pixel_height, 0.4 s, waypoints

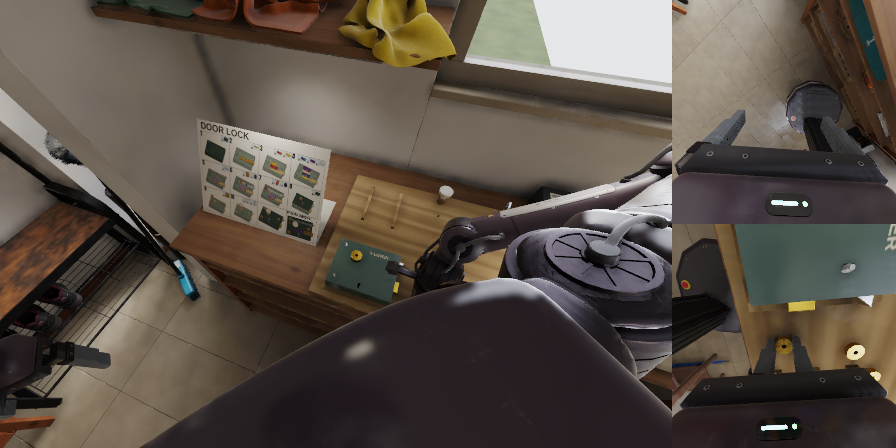R 207 665 201, 0 100 0, 33 0 94, 22. L -409 433 14, 0 100 0, 86 0 50, 110. Base. Head -30 56. Camera 697, 0 83 56, 100 0 0

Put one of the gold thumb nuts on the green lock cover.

R413301043500494500490 B500500500 E500500
